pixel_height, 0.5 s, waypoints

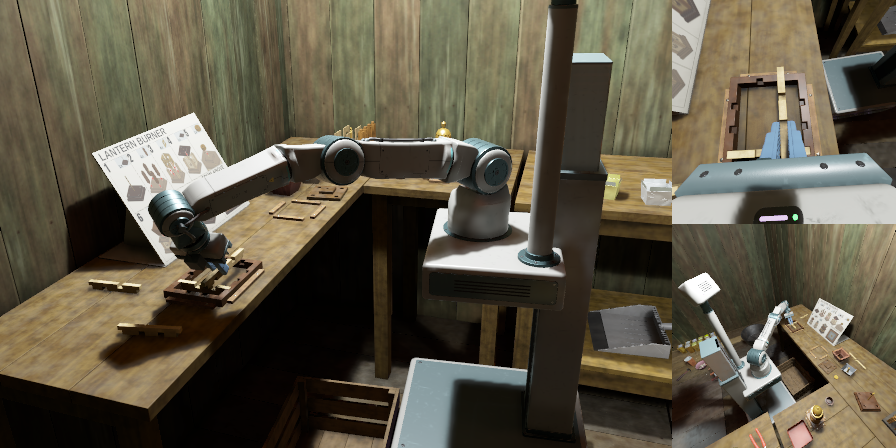R -274 589 1194, 21 80 56, 94 -2 -33, 10. Base. Camera 637, -1 38 92, 100 4 0

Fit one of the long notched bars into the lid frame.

R219269044500501501490 B500500500
